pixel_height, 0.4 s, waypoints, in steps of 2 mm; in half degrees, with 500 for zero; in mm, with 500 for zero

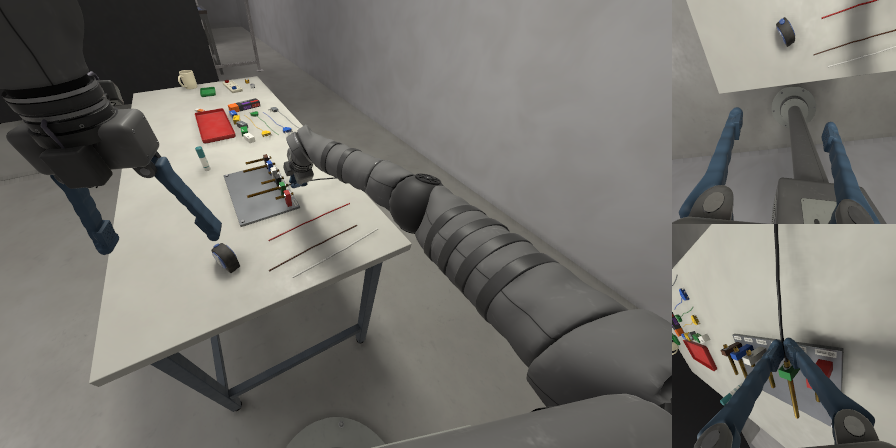R -140 521 707, -26 82 51, 36 57 -74, 2. L -242 263 235, 0 100 0, 99 0 17, 124. Camera 1428, 0 72 70, 100 0 0

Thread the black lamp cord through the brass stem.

R294181454500500500512
